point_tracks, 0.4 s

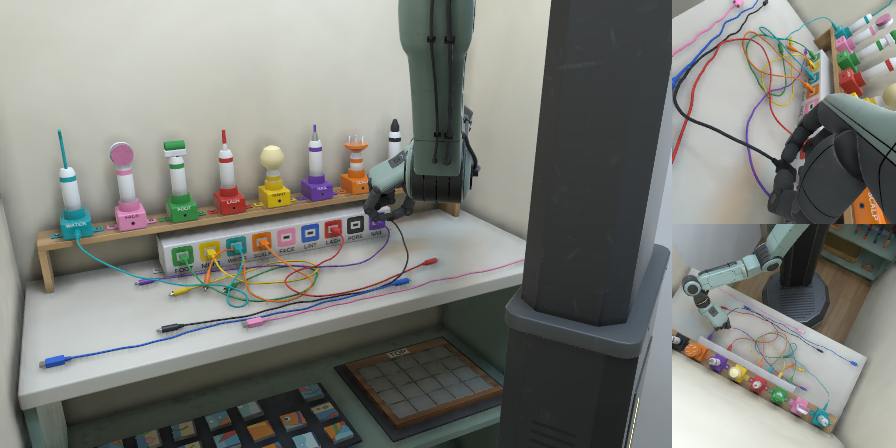R 118 -11 1316, -2 81 58, -98 11 -19, 2, tips 22 41 129, 25 72 131, 8 54 75, -13 52 67. Base. Camera 533, -2 -94 -35
0: (392.0, 171.7, 1.246)
1: (392.5, 217.6, 1.318)
2: (382.9, 218.7, 1.313)
3: (0.022, 0.041, 0.129)
4: (0.025, 0.072, 0.131)
5: (0.008, 0.054, 0.075)
6: (-0.013, 0.052, 0.067)
base: (0.000, 0.000, 0.000)

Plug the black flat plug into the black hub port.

0: (372.3, 187.2, 1.283)
1: (369.4, 230.9, 1.355)
2: (361.6, 232.3, 1.348)
3: (0.026, 0.066, 0.114)
4: (0.029, 0.048, 0.115)
